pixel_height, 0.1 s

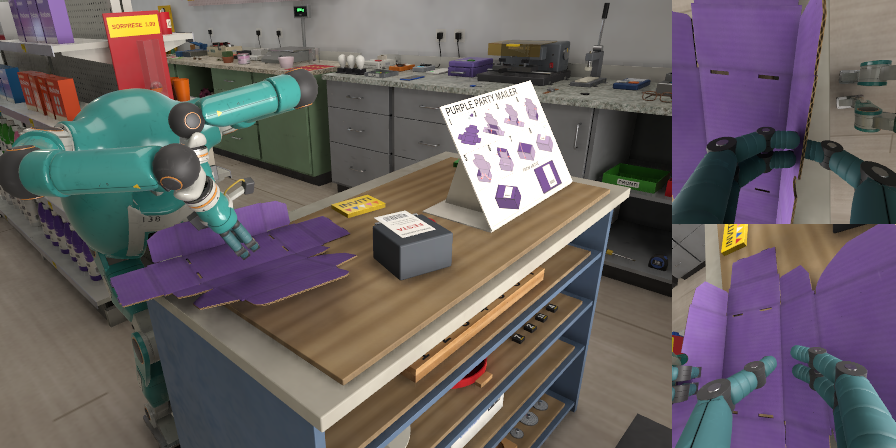R -198 422 886, 27 82 50, 51 32 -80, 15, tips 0 -17 145, 12 15 147, -12 16 147. L -301 448 1017, 7 99 -10, -57 12 82, 0, tips 0 22 130, 12 6 125, -12 5 128. Base. Camera 513, -2 41 91, 100 5 0

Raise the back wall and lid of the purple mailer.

R244241090500500500501i500500500m500499500 L209228063500494500500t500493497i500508493m500503499 B500500500
